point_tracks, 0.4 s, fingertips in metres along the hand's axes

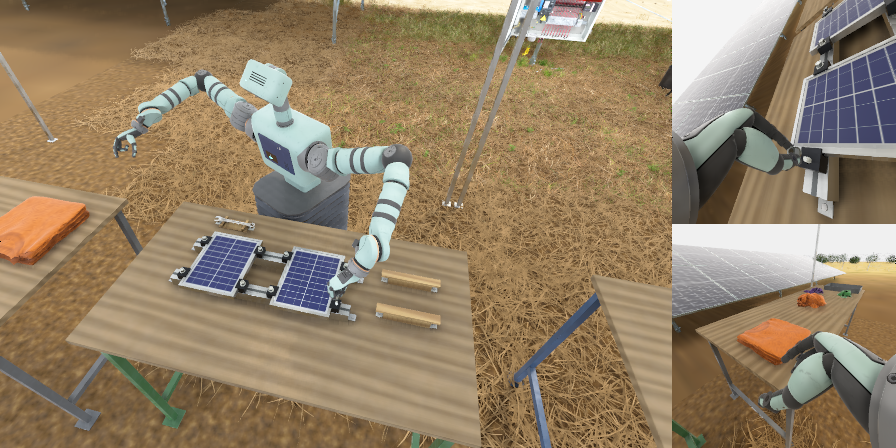R -858 -281 1368, 2 100 0, -100 2 -6, 35, tips 13 7 105, 13 71 105, 5 36 62. L 2 217 1010, -8 73 68, 86 -30 42, 3, tips 14 -27 105, 13 -48 106, 6 -38 53. Base. Camera 966, 3 -72 -70
0: (123.7, 124.5, 1.368)
1: (131.2, 153.9, 1.369)
2: (117.4, 154.0, 1.366)
3 thumb: (0.013, 0.007, 0.105)
4 index: (0.013, 0.071, 0.105)
5 middle: (0.005, 0.036, 0.062)
10: (339.0, 269.6, 0.929)
11: (338.9, 293.6, 1.015)
12: (332.4, 296.6, 1.005)
13 thumb: (0.014, -0.027, 0.105)
14 index: (0.013, -0.048, 0.106)
15 middle: (0.006, -0.038, 0.053)
base: (0.000, 0.000, 0.000)

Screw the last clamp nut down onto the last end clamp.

0: (123.7, 124.5, 1.368)
1: (131.2, 153.9, 1.370)
2: (117.3, 154.0, 1.366)
4 index: (0.013, 0.072, 0.105)
5 middle: (0.005, 0.037, 0.062)
10: (338.5, 272.3, 0.940)
11: (338.0, 296.0, 1.025)
12: (332.4, 298.6, 1.017)
13 thumb: (0.015, -0.040, 0.101)
14 index: (0.016, -0.036, 0.102)
